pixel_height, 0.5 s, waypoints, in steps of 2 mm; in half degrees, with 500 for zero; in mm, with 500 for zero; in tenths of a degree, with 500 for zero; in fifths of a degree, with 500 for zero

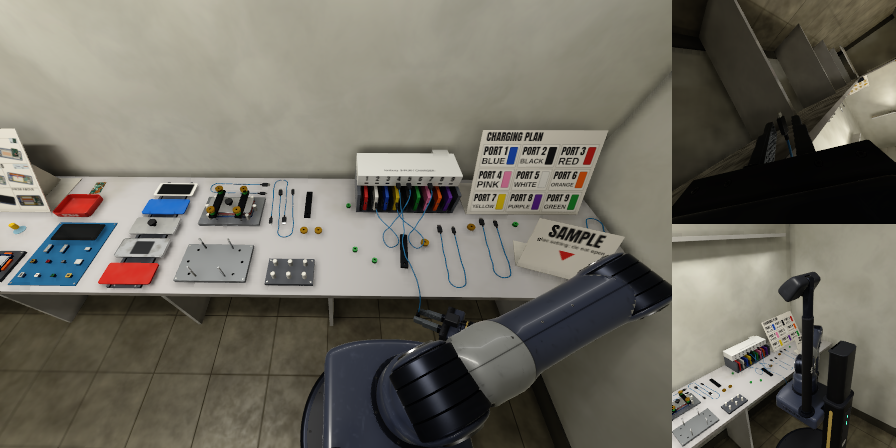R 264 828 276, -82 34 47, -55 -21 -81, 25. Base. Head 0 52. Camera 1541, 0 79 61, 100 0 0

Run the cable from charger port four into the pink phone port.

R417314356500500500500 B500500500 E499499
